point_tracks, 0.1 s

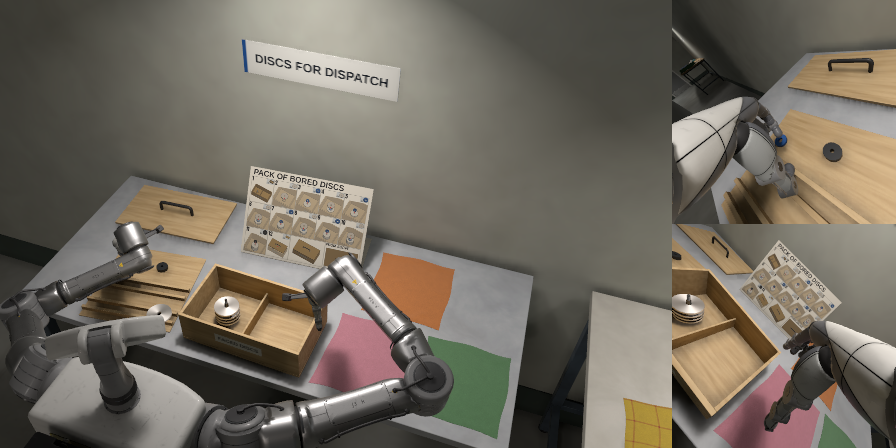R -49 226 1676, -2 73 68, 3 -68 73, 104, tips 9 -10 133, 25 112 135, 6 113 135, -11 113 131. L -627 108 1970, 8 66 75, 70 50 -52, 30, tips 14 -19 122, 16 -82 123, 7 -47 80, -11 -43 72. Base. Camera 1539, 2 -73 -68
0: (316.6, 276.8, 1.594)
1: (315.5, 325.1, 1.631)
2: (317.8, 289.4, 1.721)
3: (0.009, -0.010, 0.133)
4: (0.025, 0.112, 0.135)
5: (0.006, 0.113, 0.135)
6: (-0.011, 0.113, 0.131)
10: (124.5, 232.6, 1.880)
11: (141.4, 261.2, 1.957)
12: (133.1, 252.9, 1.982)
13: (0.014, -0.019, 0.122)
14: (0.016, -0.082, 0.123)
15: (0.007, -0.047, 0.080)
16: (-0.011, -0.043, 0.072)
base: (0.000, 0.000, 0.000)

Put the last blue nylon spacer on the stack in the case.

0: (316.6, 276.8, 1.595)
1: (315.4, 325.2, 1.631)
2: (317.7, 289.5, 1.722)
10: (115.2, 230.7, 1.898)
11: (132.9, 257.9, 1.979)
12: (122.8, 250.9, 2.001)
13: (0.014, -0.019, 0.123)
14: (0.016, -0.083, 0.123)
15: (0.007, -0.047, 0.079)
